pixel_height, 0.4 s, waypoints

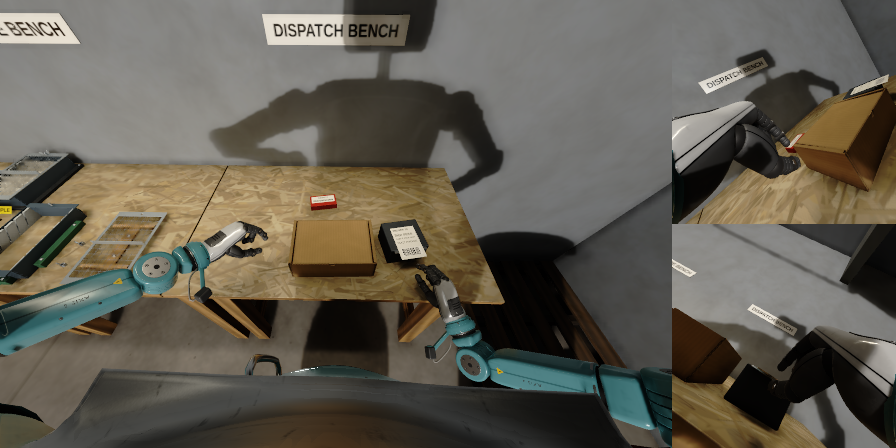R 230 565 281, -33 41 85, -6 -91 41, 9, tips 15 29 124, 16 64 125, 6 43 74. L -200 497 331, 45 82 35, -43 55 -72, 10, tips 16 -29 125, 16 -65 125, 6 -43 74. Base. Head 2 51. Camera 643, 0 78 63, 100 0 0

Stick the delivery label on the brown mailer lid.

R418270078500500500501t500500500i500501500m500500500 L262241146500500500498t500497500i500502500m500500499
